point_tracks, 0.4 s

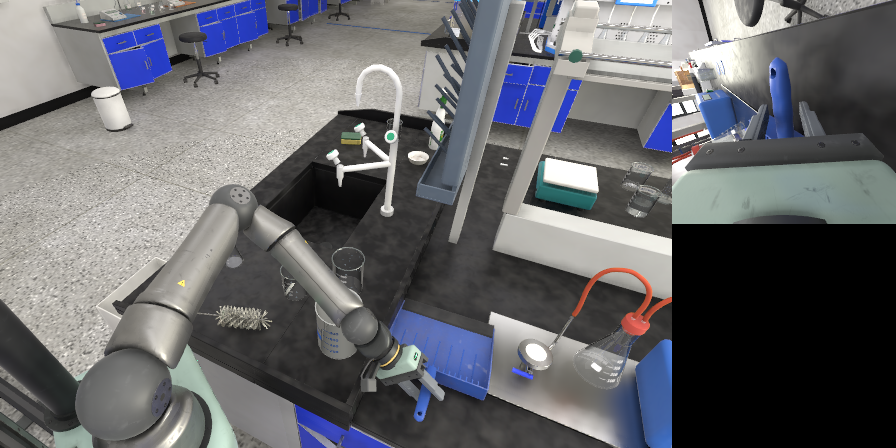R 203 373 799, 69 72 12, -60 46 66, 44. Base. Camera 844, 0 -77 -64
0: (391.1, 357.2, 0.785)
1: (439.5, 391.8, 0.778)
2: (417.1, 396.4, 0.820)
base: (0.000, 0.000, 0.000)

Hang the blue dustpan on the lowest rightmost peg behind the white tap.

0: (391.1, 357.1, 0.785)
1: (431.5, 393.4, 0.793)
2: (424.5, 394.8, 0.806)
